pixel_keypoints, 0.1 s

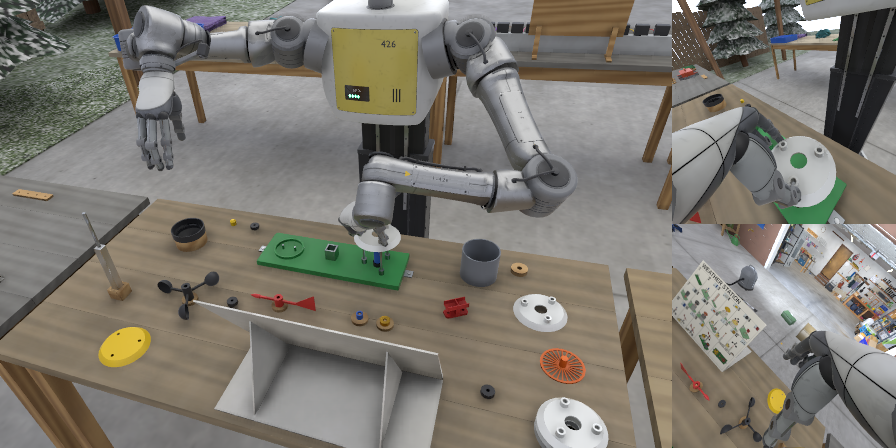R -328 -154 982, 7 80 59, -7 59 -80, 104, tips 9 -10 133, 25 112 135, 6 113 135, -11 113 131. L 86 22 1168, 37 54 75, 70 37 -61, 47, tips 12 -9 134, 17 -97 135, 7 -48 69, -11 -47 61. Base. Camera 847, -7 -80 -59

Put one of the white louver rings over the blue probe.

R322301500t500500500i500500500m500500500r500500500 L517474504543522508526511500t500491500i500508501m500500500r500500500 B500500500
